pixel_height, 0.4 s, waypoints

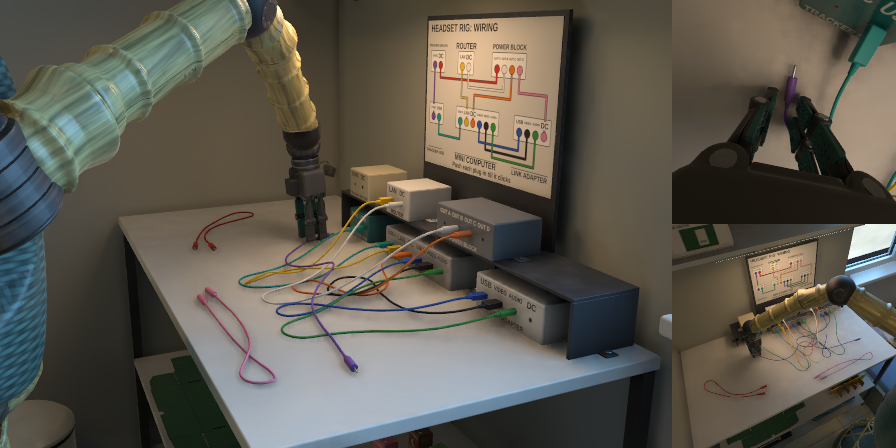R -57 436 1586, 8 100 5, 47 0 -88, 27. Camera 464, 0 26 97, 100 1 0

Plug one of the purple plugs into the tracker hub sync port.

R311232022500491500500
